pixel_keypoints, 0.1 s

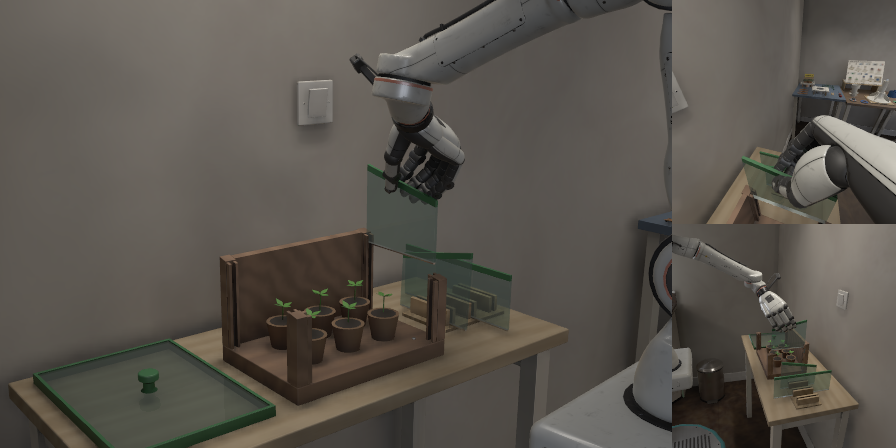R 111 -74 1462, -32 69 65, 78 -19 59, 1, tips 22 54 176, 29 76 178, 6 77 178, -17 77 172, -39 77 155. Base. Camera 575, 0 -97 -24

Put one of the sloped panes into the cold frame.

R586365501558442502563440500t501513495i499490496m499497499r499501500l500500500 B500500500
